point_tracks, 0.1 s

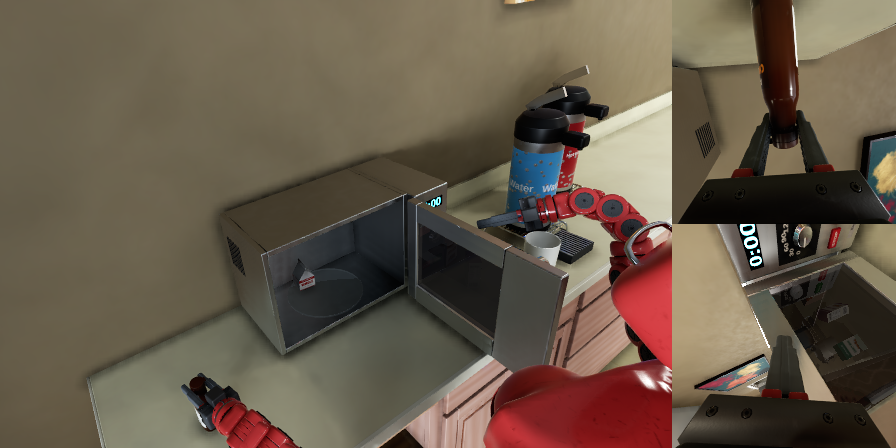R 379 0 1115, -89 23 40, 26 97 2, 0. L -333 375 1009, -70 -17 69, -69 41 -60, 32. Camera 898, -9 -86 -50
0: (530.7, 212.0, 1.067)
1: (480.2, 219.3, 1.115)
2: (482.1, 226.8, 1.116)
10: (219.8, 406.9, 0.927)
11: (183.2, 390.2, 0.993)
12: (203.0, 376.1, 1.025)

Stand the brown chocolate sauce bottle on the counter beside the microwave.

0: (530.5, 212.0, 1.067)
1: (480.1, 219.3, 1.115)
2: (482.0, 226.8, 1.116)
10: (220.1, 407.2, 0.928)
11: (175.7, 396.2, 0.983)
12: (210.5, 371.2, 1.038)
